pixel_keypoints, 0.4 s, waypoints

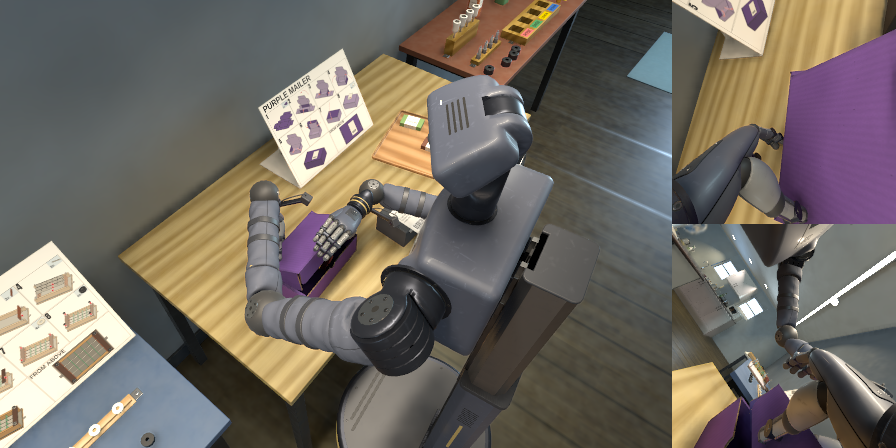R -21 76 1227, -62 78 10, -11 3 -99, 89, tips 18 -4 125, 21 99 125, 4 99 125, -13 100 122, -28 100 105. L -158 68 1317, 6 92 39, 11 38 -92, 90, tips 14 6 124, 24 -99 126, 6 -99 125, -10 -40 66, -21 -39 60. Base. Camera 1161, 0 -63 -78

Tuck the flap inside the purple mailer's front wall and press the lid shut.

R525496504500546507494553501t494496498i500500500m500500500r500501500l500500500 L439485491446554513443525497t504494502i501500500m500500500r500499500l500500500 B500500500
